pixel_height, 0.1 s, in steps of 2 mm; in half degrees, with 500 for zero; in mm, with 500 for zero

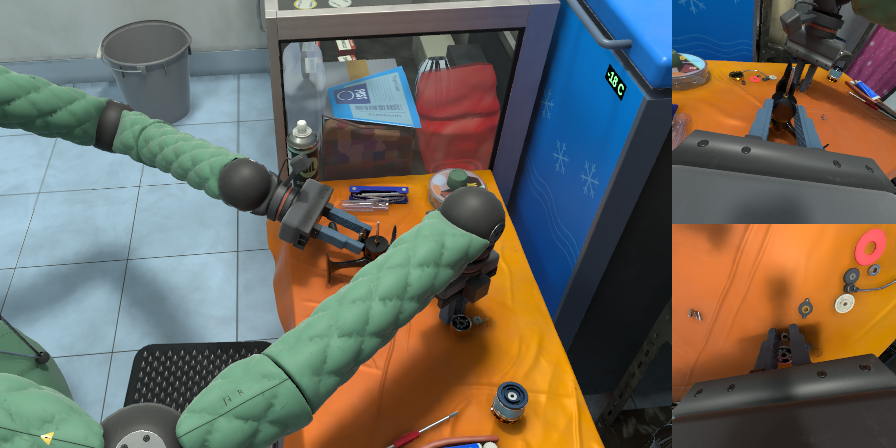R 182 824 609, 0 100 0, 81 0 58, 16. L 38 767 715, 90 25 -34, -36 0 -93, 30. Camera 1336, 0 72 70, 100 0 0

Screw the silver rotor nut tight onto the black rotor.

R452310256500500500494 L358237284500500500490
